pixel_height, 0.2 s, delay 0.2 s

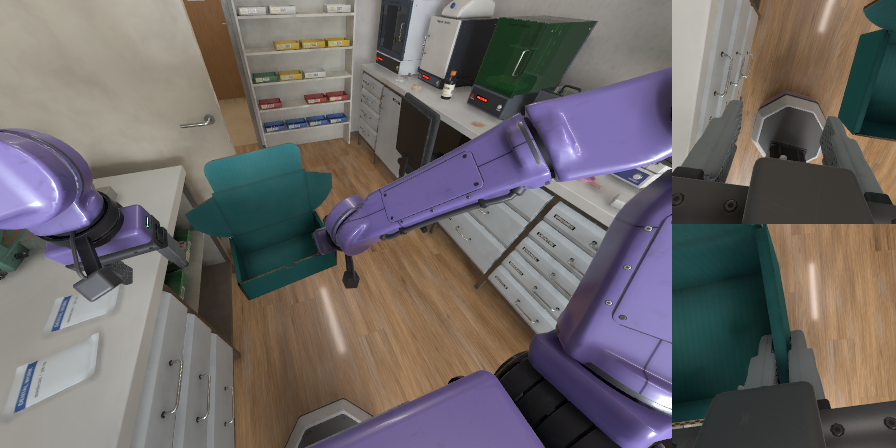R -17 434 351, -23 82 52, 91 0 41, 13. L -305 325 212, -9 98 19, 91 0 41, 70. Base. Camera 597, 0 73 69, 100 0 0

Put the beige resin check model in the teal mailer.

R328241164500500501487 L152265273500500500500 B373500500
